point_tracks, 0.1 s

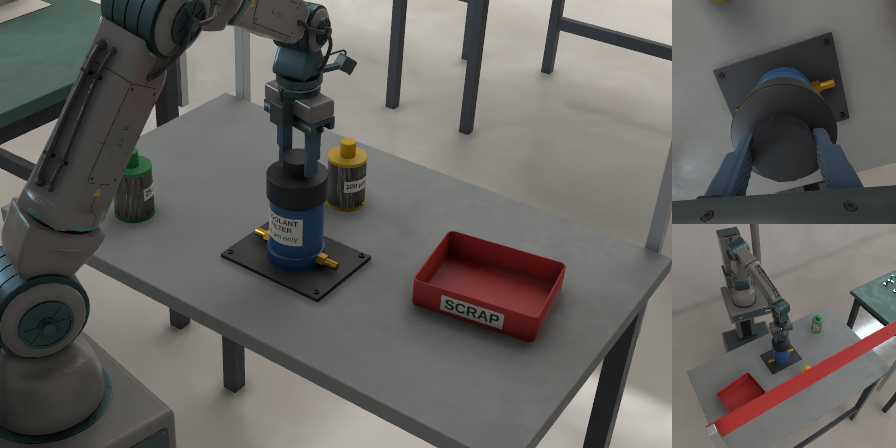R -59 -98 1560, -3 84 55, 67 43 -61, 50. Camera 959, 4 -84 -55
0: (298.2, 90.2, 1.494)
1: (282.7, 151.7, 1.581)
2: (311.9, 169.1, 1.539)

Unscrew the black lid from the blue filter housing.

0: (298.0, 90.9, 1.496)
1: (284.1, 153.6, 1.579)
2: (310.0, 168.2, 1.544)
